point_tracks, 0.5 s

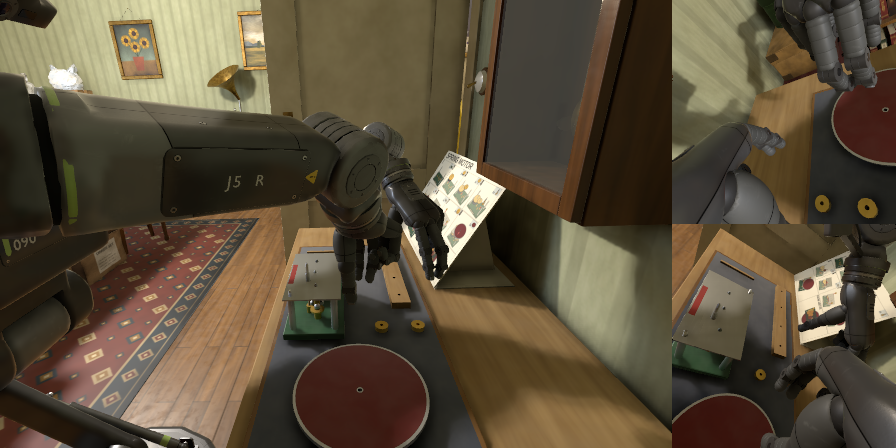R 31 84 469, 3 93 36, 36 -35 87, 44, tips 15 17 124, 24 76 125, 6 76 125, -10 40 66, -21 39 59. L 133 64 595, 4 94 33, -49 -27 83, 96, tips 15 13 123, 24 -105 124, 6 -106 125, -10 -40 66, -21 -39 59. Base. Camera 431, -3 -94 -35
0: (356.2, 201.5, 0.426)
1: (350.0, 294.3, 0.442)
2: (363.4, 271.5, 0.497)
3: (0.015, 0.017, 0.124)
4: (0.024, 0.076, 0.125)
5: (0.006, 0.076, 0.125)
6: (-0.010, 0.040, 0.066)
7: (-0.021, 0.039, 0.059)
10: (411.3, 193.6, 0.556)
11: (388.9, 247.8, 0.643)
12: (432.8, 270.9, 0.547)
13: (0.015, 0.013, 0.123)
14: (0.024, -0.105, 0.124)
15: (0.006, -0.106, 0.125)
16: (-0.010, -0.040, 0.066)
17: (-0.021, -0.039, 0.059)
base: (0.000, 0.000, 0.000)

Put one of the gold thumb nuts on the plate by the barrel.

0: (356.2, 201.5, 0.426)
1: (350.0, 294.2, 0.442)
2: (363.4, 271.5, 0.497)
6: (-0.010, 0.041, 0.066)
10: (415.0, 201.3, 0.559)
11: (393.3, 254.7, 0.644)
12: (435.1, 277.5, 0.553)
13: (0.015, 0.006, 0.124)
14: (0.024, -0.102, 0.125)
15: (0.006, -0.101, 0.126)
16: (-0.010, -0.040, 0.065)
